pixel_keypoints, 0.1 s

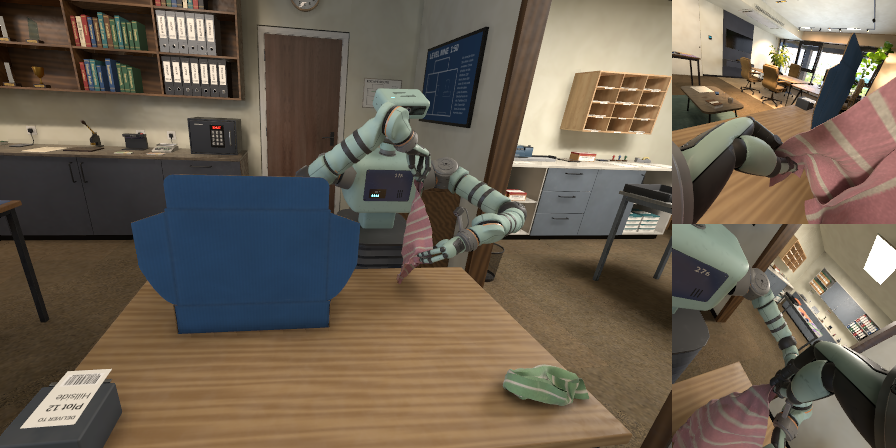R 237 -133 926, 11 90 43, 88 -29 38, 0, tips 11 39 103, 19 41 105, 3 37 103. L 241 90 899, -82 34 46, 38 -29 88, 0, tips 12 -35 105, 19 -40 105, 3 -39 105. Base. Camera 566, 5 -94 -35

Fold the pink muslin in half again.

R581369504578433504583431504t504520490i497482491m501496498 L628527471587546486585550486t504473487i496518490m501510494 B500500500
